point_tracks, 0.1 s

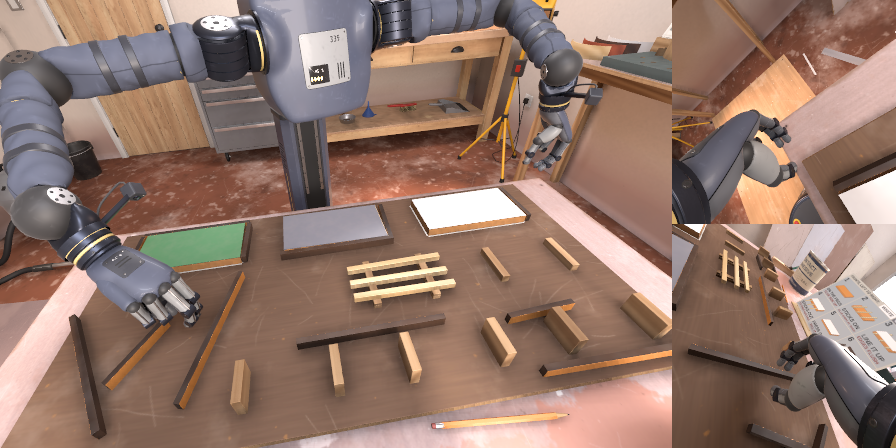R -248 141 487, 19 80 57, 89 10 -44, 31, tips 15 24 124, 24 70 125, 7 70 125, -10 40 66, -22 39 60. L 514 -160 790, -37 76 54, -92 -20 -34, 31, tips 15 -24 124, 23 -70 126, 6 -69 125, -10 -40 66, -21 -39 60. Base. Camera 482, -6 -78 -63
0: (136.9, 256.2, 0.419)
1: (169.0, 307.9, 0.499)
2: (190.4, 315.0, 0.476)
3: (0.015, 0.024, 0.124)
4: (0.024, 0.070, 0.125)
5: (0.007, 0.070, 0.125)
6: (-0.010, 0.040, 0.066)
7: (-0.022, 0.039, 0.060)
10: (569.8, 117.4, 0.725)
11: (526.7, 158.5, 0.781)
12: (540.3, 163.9, 0.799)
13: (0.015, -0.024, 0.124)
14: (0.023, -0.070, 0.126)
15: (0.006, -0.069, 0.125)
16: (-0.010, -0.040, 0.066)
17: (-0.021, -0.039, 0.060)
base: (0.000, 0.000, 0.000)

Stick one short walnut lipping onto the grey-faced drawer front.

0: (98.1, 271.4, 0.412)
1: (137.0, 321.4, 0.492)
2: (157.4, 328.7, 0.470)
5: (0.006, 0.071, 0.125)
7: (-0.021, 0.039, 0.059)
10: (569.8, 117.4, 0.725)
11: (526.7, 158.5, 0.781)
12: (540.4, 163.9, 0.799)
13: (0.015, -0.024, 0.125)
14: (0.023, -0.069, 0.126)
15: (0.006, -0.070, 0.125)
